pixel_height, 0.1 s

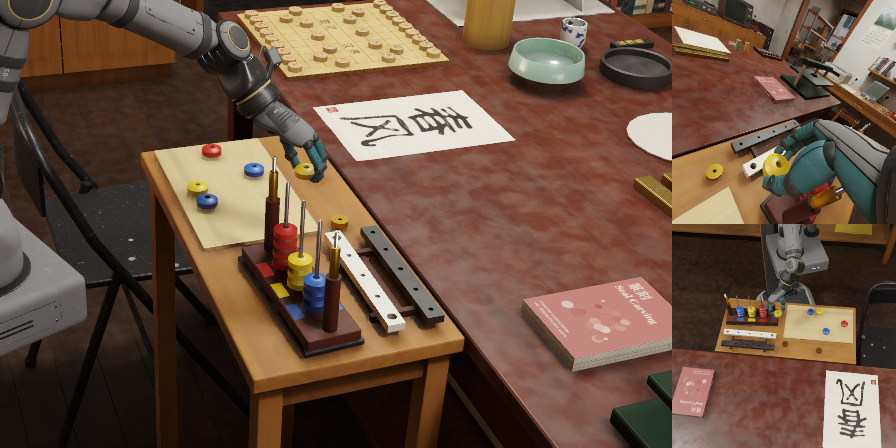R 8 804 1444, 22 95 24, 74 0 -68, 28, tips 13 18 105, 20 58 106, 5 59 105. Base. Camera 944, 3 53 85, 100 -6 0

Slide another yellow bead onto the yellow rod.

R308170168500513500485t500502499i500498499m500499500 B500500500
